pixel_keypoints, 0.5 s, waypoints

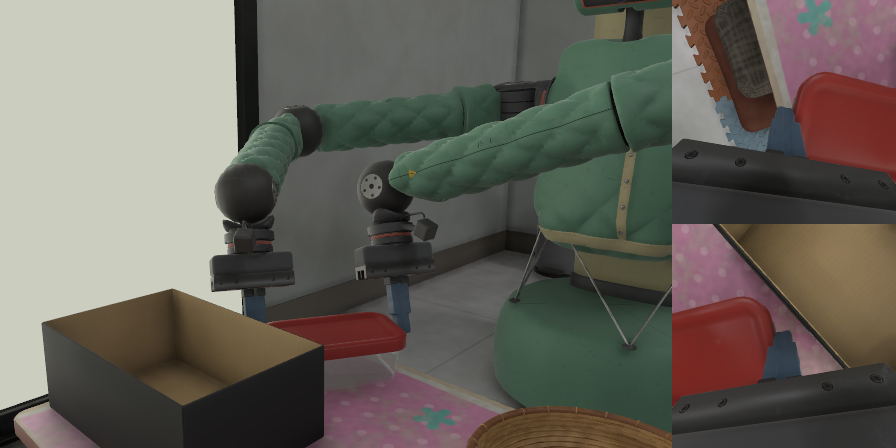R -109 162 807, 9 99 -13, -95 5 -30, 0. L 98 151 873, 10 99 -13, -95 6 -30, 0. Camera 688, 1 -98 -20

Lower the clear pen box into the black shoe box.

R416494498428622496414623498 L558487479559607479571606477
